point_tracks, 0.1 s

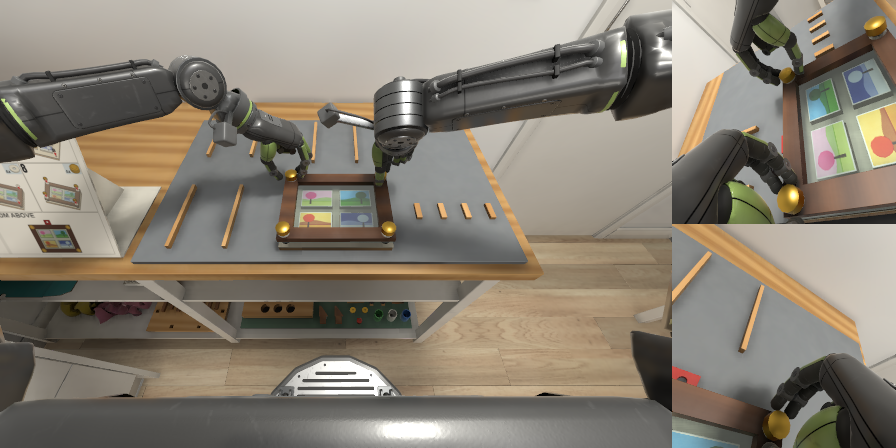R 96 -107 545, 1 59 81, 26 -78 57, 30, tips 15 24 124, 24 68 126, 6 69 125, -10 40 62, -21 39 56. L -100 -109 546, -1 59 81, -94 28 -21, 28, tips 14 -26 124, 25 -69 126, 6 -70 125, -10 -43 57, -22 -41 52. Base. Head 0 54. Camera 450, 0 -59 -81
0: (389.4, 120.7, 0.449)
1: (378.5, 180.4, 0.531)
2: (382.2, 164.7, 0.559)
3: (0.015, 0.024, 0.124)
4: (0.024, 0.068, 0.126)
5: (0.006, 0.069, 0.125)
6: (-0.010, 0.040, 0.062)
7: (-0.021, 0.039, 0.056)
10: (278.2, 120.3, 0.449)
11: (276.6, 174.5, 0.541)
12: (298.7, 169.1, 0.551)
13: (0.014, -0.026, 0.124)
14: (0.025, -0.069, 0.126)
15: (0.006, -0.070, 0.125)
16: (-0.010, -0.043, 0.057)
17: (-0.022, -0.041, 0.052)
base: (0.000, 0.000, 0.000)
head: (-0.003, 0.942)

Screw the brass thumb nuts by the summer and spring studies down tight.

0: (390.5, 121.0, 0.450)
1: (383.2, 181.0, 0.531)
2: (379.1, 165.0, 0.561)
3: (0.015, 0.024, 0.125)
4: (0.024, 0.069, 0.126)
6: (-0.010, 0.040, 0.064)
7: (-0.021, 0.039, 0.058)
10: (278.4, 120.6, 0.449)
11: (278.1, 177.3, 0.536)
12: (297.6, 167.2, 0.555)
13: (0.015, -0.025, 0.125)
14: (0.024, -0.069, 0.126)
16: (-0.010, -0.040, 0.061)
17: (-0.021, -0.039, 0.057)
head: (0.000, 0.941)
